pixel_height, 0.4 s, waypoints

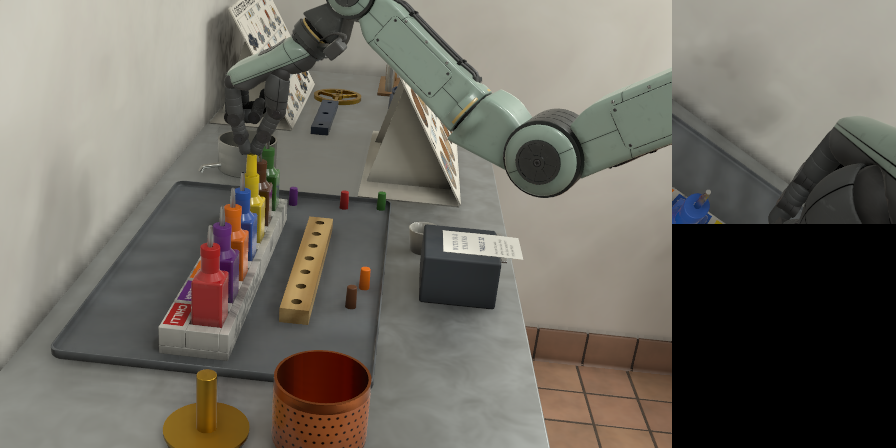R -98 403 1207, -6 100 1, -99 -6 11, 0, tips 19 50 148, 22 65 151, 8 53 84, -14 49 74. Base. Camera 594, 3 40 92, 100 -6 0

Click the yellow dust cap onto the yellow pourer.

R251154173500500499500t503525489i504474488m500500494r500501496 B500500500
